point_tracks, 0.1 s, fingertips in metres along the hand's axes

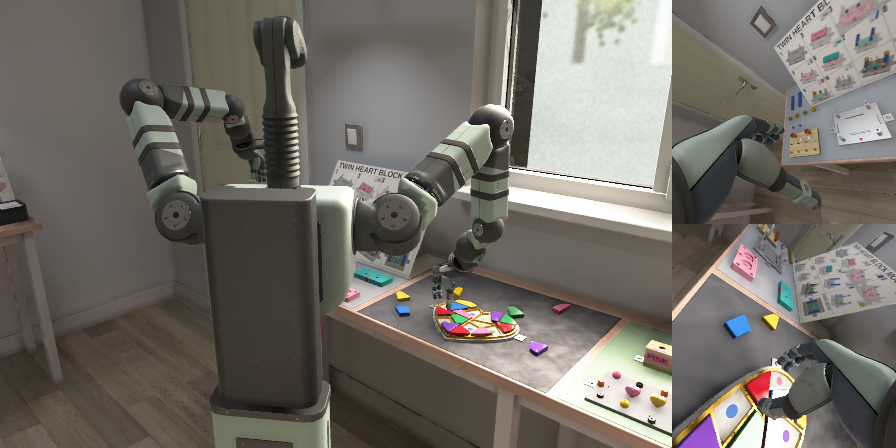R 275 194 1372, 0 95 30, -24 -29 92, 49, tips 12 8 104, 20 70 106, 5 70 105, -8 34 55. L -225 -118 1531, 2 95 31, -16 30 -94, 81, tips 13 10 103, 18 -89 104, 3 -89 105, -11 -90 102. Base. Camera 661, -2 -95 -31
0: (445.1, 254.9, 1.336)
1: (447.9, 304.5, 1.340)
2: (436.4, 293.1, 1.404)
3 thumb: (0.012, 0.008, 0.104)
4 index: (0.020, 0.070, 0.106)
5 middle: (0.005, 0.070, 0.105)
6 ring: (-0.008, 0.034, 0.055)
10: (253.6, 139.9, 1.494)
11: (251.0, 186.0, 1.484)
12: (261.4, 177.8, 1.578)
13 thumb: (0.013, 0.010, 0.103)
14 index: (0.018, -0.089, 0.104)
15 middle: (0.003, -0.089, 0.105)
16 ring: (-0.011, -0.090, 0.102)
base: (0.000, 0.000, 0.000)

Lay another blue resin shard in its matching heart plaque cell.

0: (446.1, 247.2, 1.358)
1: (448.8, 297.3, 1.355)
2: (438.2, 284.0, 1.433)
3 thumb: (0.012, 0.002, 0.104)
4 index: (0.020, 0.078, 0.106)
5 middle: (0.005, 0.078, 0.105)
10: (253.4, 139.9, 1.494)
11: (250.8, 186.0, 1.483)
12: (261.2, 177.8, 1.578)
